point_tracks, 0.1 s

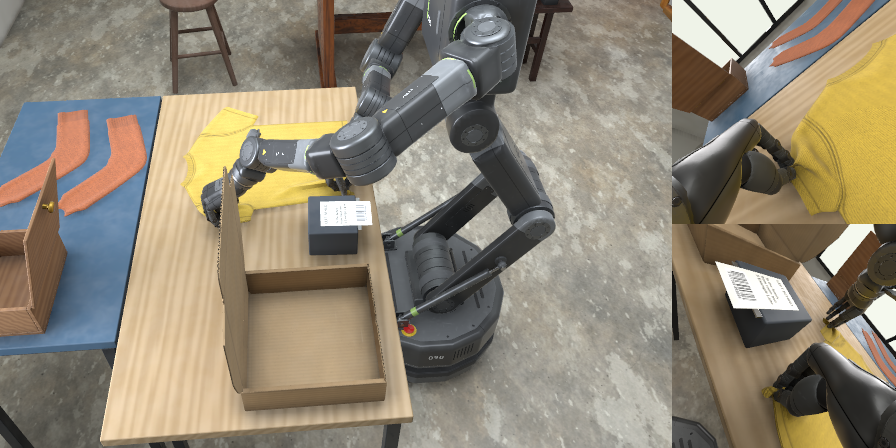R 19 -86 1555, 0 69 73, -77 46 -44, 0, tips 14 40 124, 21 50 126, 2 48 125, -12 47 121, -28 49 109. L -264 -18 1481, 0 69 73, 100 -5 5, 0, tips 16 -36 125, 21 -50 125, 8 -50 125, -12 -47 122, -27 -49 109. Base. Camera 1088, 0 -69 -73
0: (342.9, 150.7, 1.468)
1: (345.7, 186.4, 1.560)
2: (339.4, 190.0, 1.551)
3: (0.014, 0.040, 0.124)
4: (0.021, 0.050, 0.126)
5: (0.002, 0.048, 0.125)
6: (-0.012, 0.047, 0.121)
7: (-0.028, 0.049, 0.109)
10: (215.6, 177.6, 1.394)
11: (226.8, 215.1, 1.482)
12: (218.2, 215.5, 1.481)
13: (0.016, -0.036, 0.125)
14: (0.021, -0.050, 0.125)
15: (0.008, -0.050, 0.125)
16: (-0.012, -0.047, 0.122)
17: (-0.027, -0.049, 0.109)
base: (0.000, 0.000, 0.000)

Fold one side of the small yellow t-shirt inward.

0: (343.0, 148.2, 1.467)
1: (345.8, 184.5, 1.557)
2: (339.6, 188.0, 1.548)
3: (0.021, 0.078, 0.103)
4: (0.018, 0.026, 0.114)
5: (0.005, 0.039, 0.120)
7: (-0.028, 0.048, 0.109)
10: (215.1, 171.0, 1.388)
11: (226.4, 209.3, 1.475)
12: (217.8, 209.8, 1.474)
13: (0.021, -0.076, 0.103)
14: (0.019, -0.028, 0.114)
15: (0.005, -0.040, 0.119)
16: (-0.012, -0.048, 0.122)
